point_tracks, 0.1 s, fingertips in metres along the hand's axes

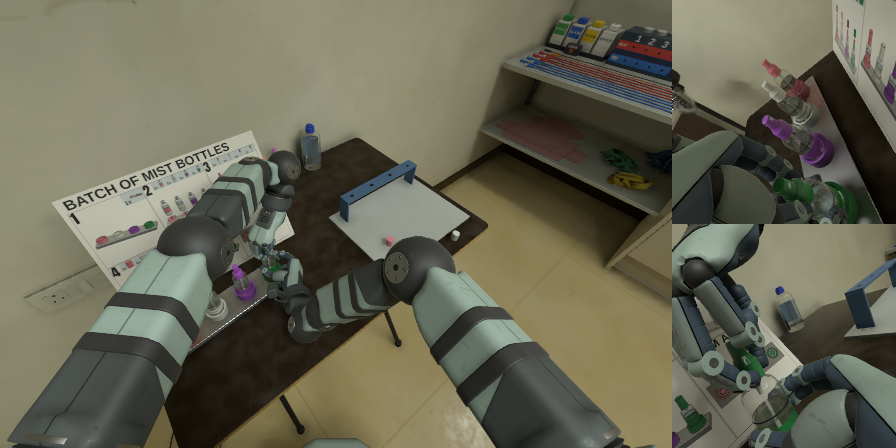R -163 95 729, -84 -18 50, 49 -65 58, 25, tips 14 19 105, 20 57 106, 6 57 105, -8 37 47. L -163 61 694, -1 66 75, 44 -67 60, 13, tips 12 -24 104, 18 -51 105, 6 -48 105, -8 -36 47. Base. Head 0 48. Camera 661, 0 -67 -75
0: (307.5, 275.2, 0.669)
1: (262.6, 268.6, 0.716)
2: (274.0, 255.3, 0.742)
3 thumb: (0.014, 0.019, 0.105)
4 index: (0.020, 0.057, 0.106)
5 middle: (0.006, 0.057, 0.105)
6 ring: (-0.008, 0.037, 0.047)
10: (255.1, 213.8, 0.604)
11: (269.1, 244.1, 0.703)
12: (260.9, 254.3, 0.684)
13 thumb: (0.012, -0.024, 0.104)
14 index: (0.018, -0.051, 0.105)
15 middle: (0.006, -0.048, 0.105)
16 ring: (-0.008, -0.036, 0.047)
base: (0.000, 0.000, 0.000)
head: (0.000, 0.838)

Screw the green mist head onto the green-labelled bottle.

0: (307.6, 275.3, 0.669)
1: (264.7, 266.5, 0.721)
2: (272.3, 257.5, 0.738)
3 thumb: (0.013, 0.048, 0.095)
4 index: (0.018, 0.043, 0.101)
5 middle: (0.005, 0.044, 0.100)
10: (255.2, 213.4, 0.604)
11: (267.9, 245.3, 0.700)
12: (262.8, 251.7, 0.688)
13 thumb: (0.012, -0.026, 0.104)
14 index: (0.020, -0.050, 0.105)
15 middle: (0.005, -0.048, 0.105)
